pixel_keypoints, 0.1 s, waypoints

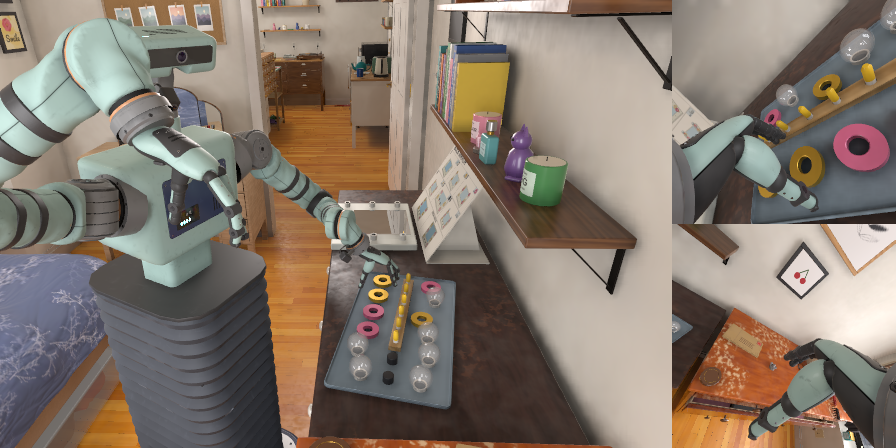R -149 1 513, 2 90 44, 88 19 -44, 81, tips 13 -10 103, 18 89 104, 3 90 105. L 113 159 1199, 2 90 43, -99 7 -10, 80, tips 13 7 104, 18 -84 106, 3 -86 105. Base. Camera 713, -2 -90 -43

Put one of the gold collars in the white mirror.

R353344499339488499404513499 L542541509525600509557596508t500494500i500502500m500507500 B500500500
